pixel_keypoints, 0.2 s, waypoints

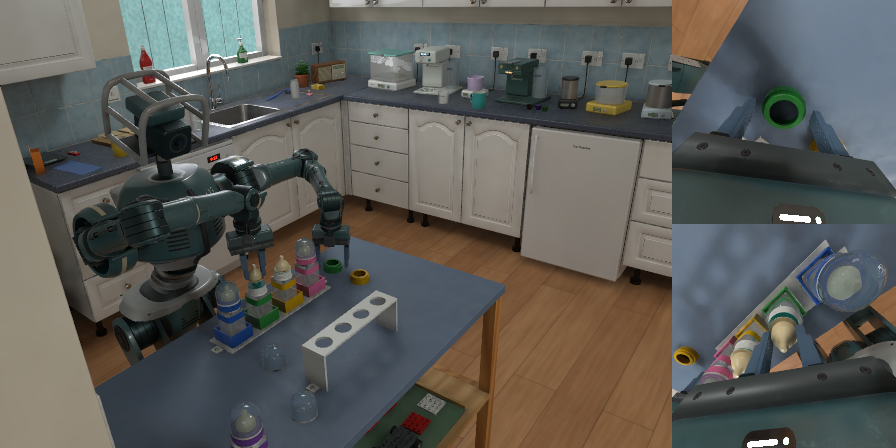R -211 126 1443, 7 91 42, -93 21 -31, 33. L -11 119 1734, 4 90 43, 99 3 -15, 76. Base. Camera 867, -6 -90 -42

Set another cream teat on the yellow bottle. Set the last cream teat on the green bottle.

R413516504427574503411580505 L494508503508559503485559501
